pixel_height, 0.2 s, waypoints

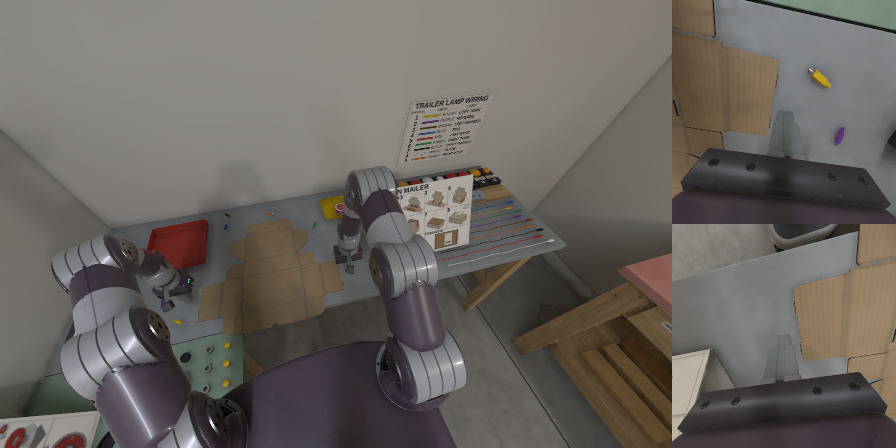R 42 795 471, 0 100 1, -97 0 -22, 0. L -511 795 345, 0 100 1, -97 0 -23, 0. Base. Camera 845, 0 76 65, 100 0 0

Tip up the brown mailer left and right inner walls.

R345268036 L189299037500500500501 B500500500
